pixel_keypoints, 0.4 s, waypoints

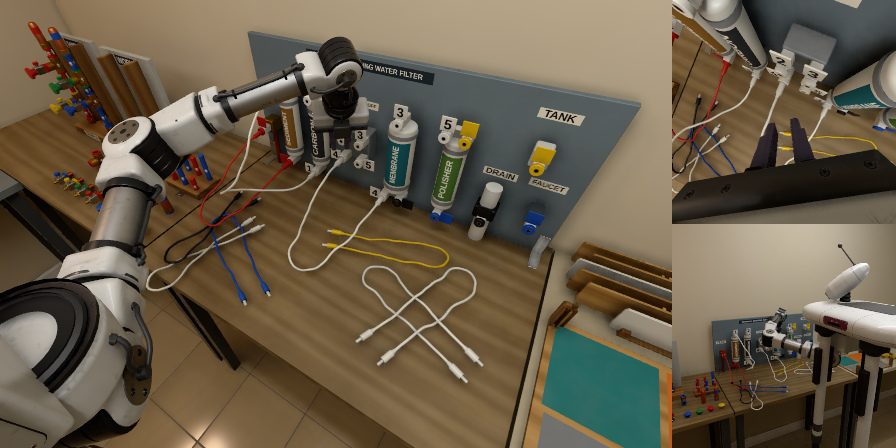R 10 -187 766, 1 38 93, 100 -8 2, 19. Base. Camera 684, -4 -69 -72

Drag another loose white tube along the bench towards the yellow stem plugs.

R559395483539449472555442484 B500500500
